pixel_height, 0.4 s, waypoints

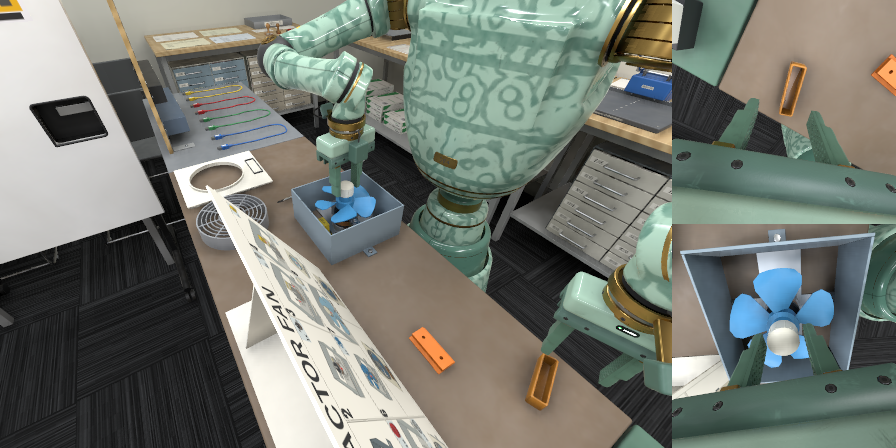R 18 377 541, 0 100 0, 77 -1 64, 43. L 313 403 180, 0 100 0, -79 0 62, 56. Base. Camera 491, -1 67 74, 100 1 0

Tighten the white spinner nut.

R344184114499403500505 L577358089 B500500500
